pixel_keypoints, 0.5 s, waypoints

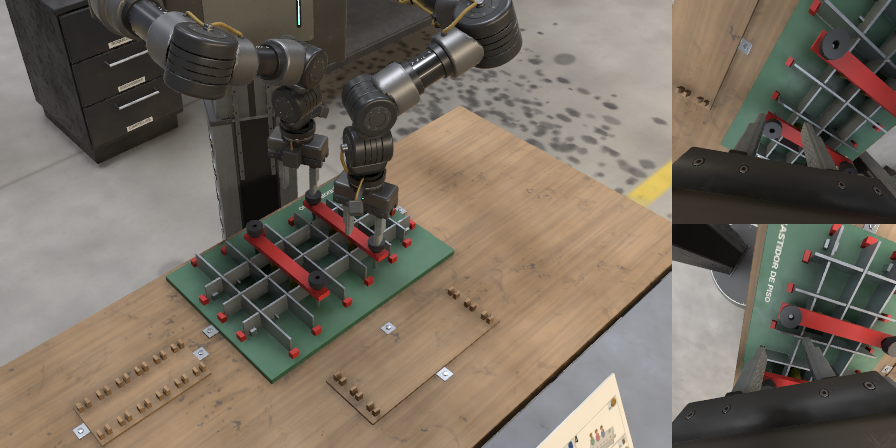R -75 -80 1548, -1 74 68, 95 22 -23, 50. L 53 16 1443, -1 74 68, -89 -31 33, 50. Base. Camera 1124, 1 -74 -68

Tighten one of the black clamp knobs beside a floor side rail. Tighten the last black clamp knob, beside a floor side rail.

R438383478428466463455445496 L506456478490541460520518498 B500500500
